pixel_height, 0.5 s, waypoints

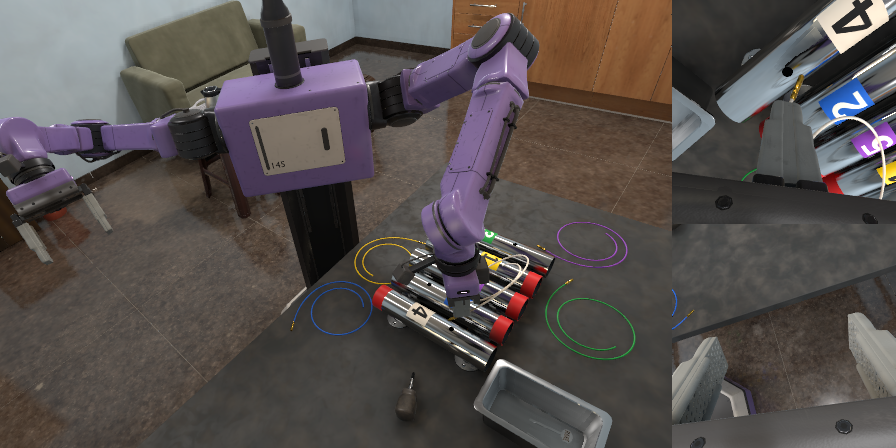R -517 428 521, 45 71 -55, -77 0 -64, 94. L 142 612 447, 12 99 0, 3 0 100, 0. Base. Camera 737, -9 65 75, 99 13 0

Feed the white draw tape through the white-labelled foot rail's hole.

R076240309500499500500 L464311121500509500500 B500500500
